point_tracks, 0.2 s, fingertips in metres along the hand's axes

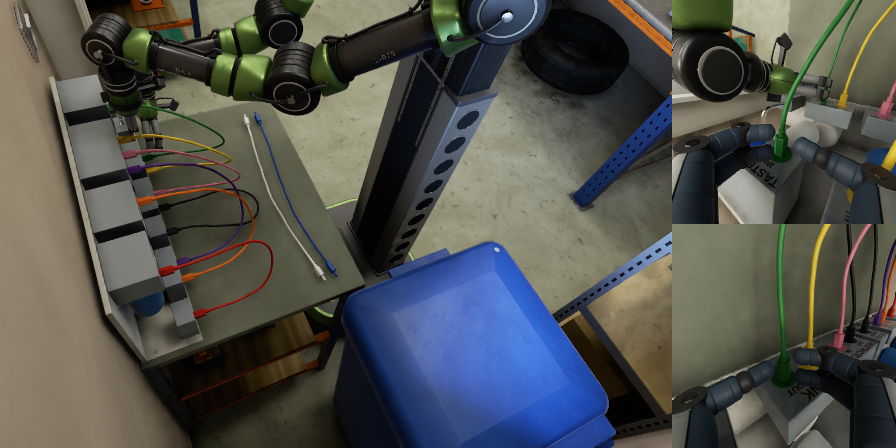R -490 -196 1261, 4 93 37, 49 30 -82, 18, tips 0 -18 130, 12 17 130, -12 17 131. L -478 -267 1068, -38 -1 92, 26 96 12, 17, tips 0 18 129, 12 -17 131, -12 -17 131. Base. Camera 1084, 14 -52 -84
0: (143.5, 104.2, 1.217)
1: (150.9, 148.8, 1.276)
2: (153.4, 151.2, 1.246)
3 thumb: (0.000, -0.018, 0.130)
4 index: (0.012, 0.017, 0.130)
5 middle: (-0.012, 0.017, 0.131)
10: (122.3, 92.6, 0.957)
11: (126.8, 113.5, 1.070)
12: (121.5, 97.2, 1.065)
13 thumb: (0.000, 0.018, 0.129)
14 index: (0.012, -0.017, 0.131)
15 middle: (-0.012, -0.017, 0.131)
base: (0.000, 0.000, 0.000)

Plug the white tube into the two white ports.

0: (155.1, 95.5, 1.219)
1: (160.4, 140.1, 1.280)
2: (162.0, 142.8, 1.248)
4 index: (0.012, 0.017, 0.131)
10: (153.0, 94.2, 0.946)
11: (148.1, 114.0, 1.055)
12: (142.1, 97.6, 1.048)
13 thumb: (0.000, 0.017, 0.129)
